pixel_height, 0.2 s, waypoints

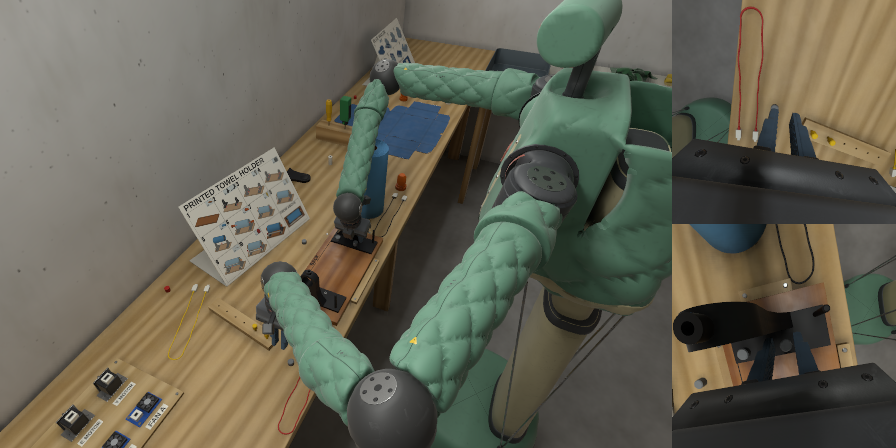R 64 1039 1092, 16 93 34, 91 0 -43, 27. L -151 977 635, -7 99 -15, -91 0 42, 17. Base. Camera 1098, 0 67 75, 100 1 0

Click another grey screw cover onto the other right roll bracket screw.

R355236059500500500473 L279341122 B500500500
